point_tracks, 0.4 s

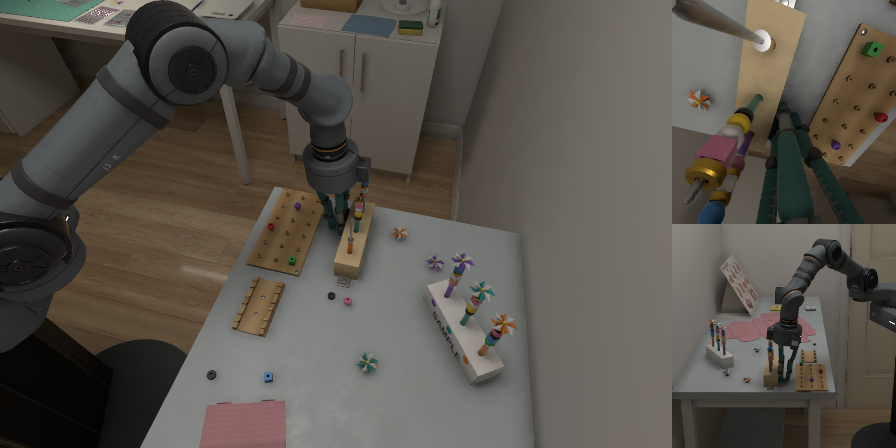R 7 1 825, 9 66 75, -70 57 -43, 16. Base. Camera 647, 1 -64 -77
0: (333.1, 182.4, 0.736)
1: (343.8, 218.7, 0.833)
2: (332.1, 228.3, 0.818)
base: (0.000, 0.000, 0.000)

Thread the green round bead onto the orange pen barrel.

0: (333.1, 182.5, 0.736)
1: (341.3, 220.9, 0.830)
2: (334.8, 226.3, 0.821)
